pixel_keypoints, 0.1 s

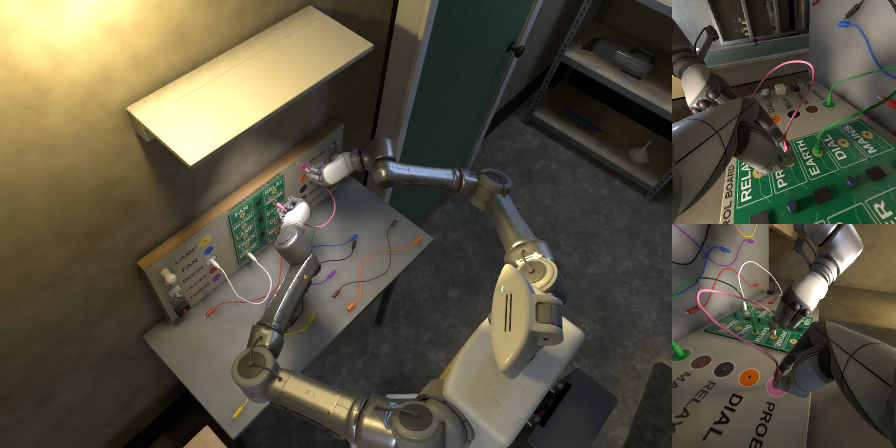R -74 -158 1541, -70 -18 69, -62 63 -46, 0, tips 17 39 135, 19 60 137, 7 48 68, -12 46 60. L -161 -48 1533, -63 -30 72, -73 54 -42, 0, tips 17 -40 134, 17 -62 135, 7 -49 68, -11 -46 61. Base. Camera 1492, 6 -55 -83

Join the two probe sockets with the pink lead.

R501428502476418502472424502t507524491i502475489m500499500r500500500 L468490501442476501447470501t501481493i503519492m500501500r500501500 B500500500
